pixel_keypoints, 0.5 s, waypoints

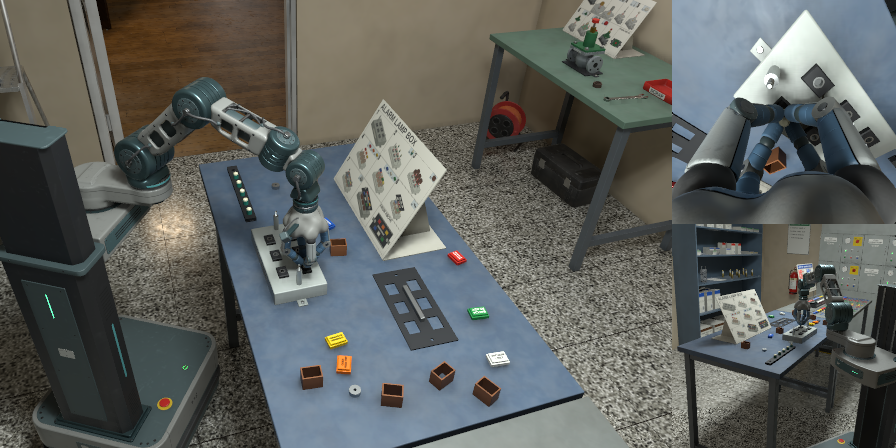R -76 86 1497, -3 80 60, -31 -58 75, 9, tips 0 -13 157, 14 0 156, 0 15 157, -14 0 156. Base. Camera 1045, 3 -80 -60

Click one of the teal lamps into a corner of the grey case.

R469494502471554504468547499t500513493i483500490m501479487r519500489
